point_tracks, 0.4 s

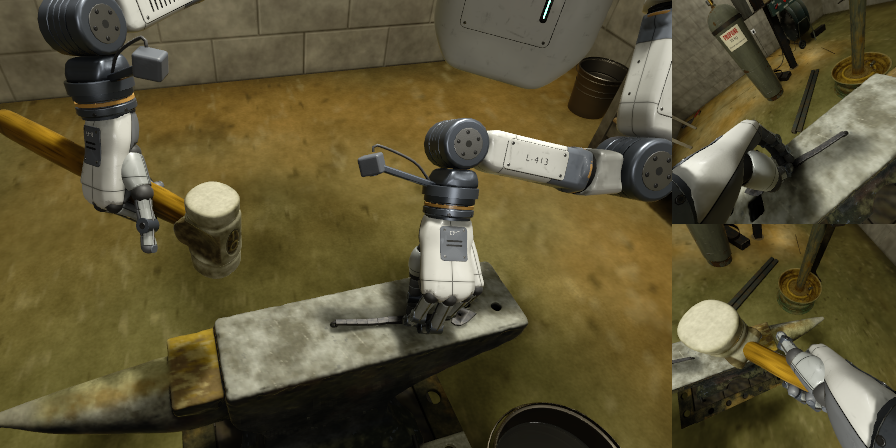R -199 -12 589, 42 46 78, -45 85 -26, 0, tips 64 97 78, 21 33 77, 5 30 64, -11 29 57, -27 33 62. L 100 116 628, -20 70 68, -13 -71 69, 0, tips 15 -43 122, 23 -53 124, 6 -56 125, -10 -41 60, -21 -40 55. Camera 539, 6 -70 -71
0: (90.5, 157.4, 0.496)
1: (175.6, 206.5, 0.592)
2: (166.7, 220.5, 0.586)
3: (0.064, 0.097, 0.078)
4: (0.021, 0.033, 0.077)
5: (0.005, 0.030, 0.064)
6: (-0.011, 0.029, 0.057)
7: (-0.027, 0.033, 0.062)
10: (445.5, 251.2, 0.547)
11: (410.5, 306.4, 0.635)
12: (414.2, 319.3, 0.621)
13: (0.015, -0.043, 0.122)
14: (0.023, -0.053, 0.124)
15: (0.006, -0.056, 0.125)
16: (-0.010, -0.041, 0.060)
17: (-0.021, -0.040, 0.055)

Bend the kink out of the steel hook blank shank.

0: (88.1, 152.2, 0.494)
1: (175.0, 203.7, 0.588)
2: (166.2, 217.8, 0.582)
3: (0.064, 0.096, 0.079)
4: (0.022, 0.031, 0.066)
5: (0.006, 0.033, 0.057)
6: (-0.012, 0.032, 0.051)
7: (-0.027, 0.034, 0.059)
10: (444.3, 252.1, 0.550)
11: (409.2, 306.2, 0.639)
12: (412.8, 319.1, 0.625)
13: (0.016, -0.047, 0.121)
14: (0.023, -0.052, 0.124)
15: (0.006, -0.053, 0.124)
17: (-0.021, -0.041, 0.055)
